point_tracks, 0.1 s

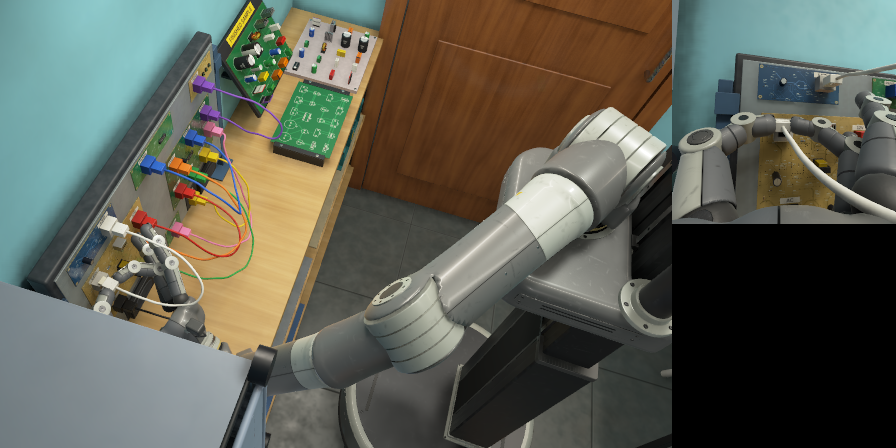R -362 94 888, -72 -63 -29, 42 -73 54, 13, tips 0 -20 158, 30 95 176, 0 16 160, -30 95 176. Base. Camera 1946, 11 -55 -83
0: (169.3, 324.9, 0.922)
1: (102.2, 289.6, 0.879)
2: (115.5, 273.5, 0.897)
3: (0.000, -0.020, 0.158)
4: (0.030, 0.095, 0.176)
5: (0.000, 0.016, 0.160)
6: (-0.030, 0.095, 0.176)
base: (0.000, 0.000, 0.000)

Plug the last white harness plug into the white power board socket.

0: (170.7, 324.1, 0.920)
1: (104.9, 286.9, 0.886)
2: (112.9, 276.9, 0.897)
3: (0.000, -0.016, 0.156)
4: (0.030, 0.096, 0.176)
5: (0.000, 0.008, 0.157)
6: (-0.030, 0.096, 0.176)
